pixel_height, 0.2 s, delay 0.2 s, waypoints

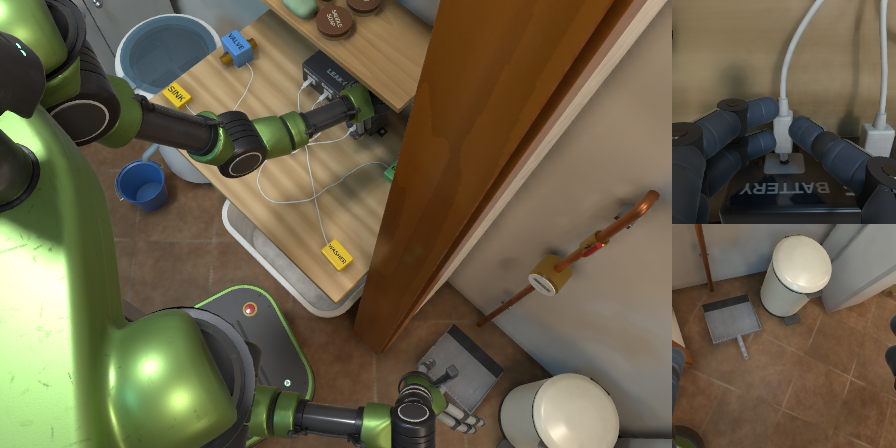R 253 1130 77, 64 76 6, 46 -32 -83, 126, tips 0 -75 146, 12 74 147, -12 74 147. L 68 1225 746, -1 100 -1, -63 0 78, 6, tips 0 12 144, 12 -12 146, -12 -11 146. Base. Camera 1271, 2 93 36, 100 -2 0

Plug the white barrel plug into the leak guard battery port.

R451392142500500500500 L355124046501498499494t500486494i500514494m500512495 B501500500
